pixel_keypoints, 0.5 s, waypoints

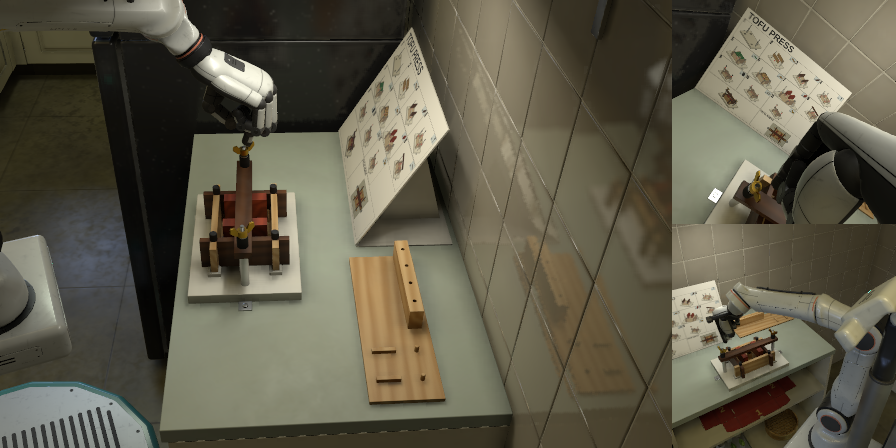R -168 -161 1416, -3 78 62, 100 -3 9, 0, tips 29 63 114, 24 68 177, 9 62 106, -14 57 94, -32 55 85. Base. Camera 950, 3 -78 -62

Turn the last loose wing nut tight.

R408299509404384508415384508t500500500i500500500m500500501r500500500l500500500 B500500499
